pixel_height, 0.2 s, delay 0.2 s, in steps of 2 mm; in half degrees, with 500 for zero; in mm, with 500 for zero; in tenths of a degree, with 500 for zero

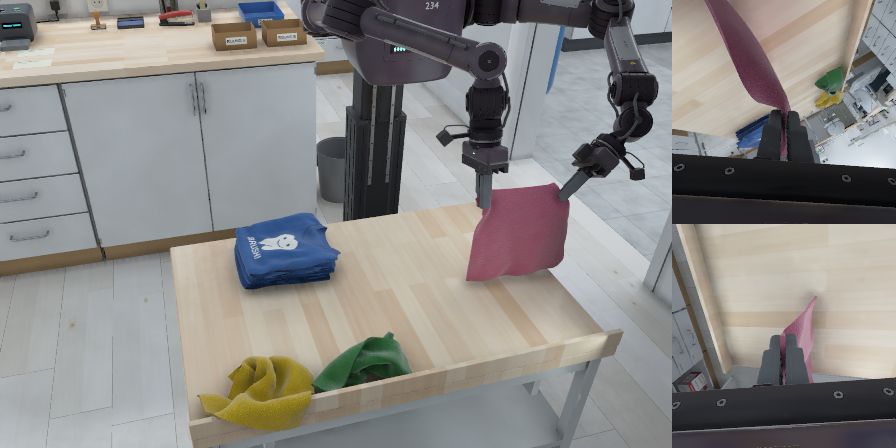R 317 688 1094, 7 97 -25, -27 26 93, 3. L 503 703 1148, -68 65 -34, -4 -50 -87, 6. Base. Camera 1713, 1 56 83, 100 -2 0

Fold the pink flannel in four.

R486218498499500498497 L565211492501499498501 B500500500
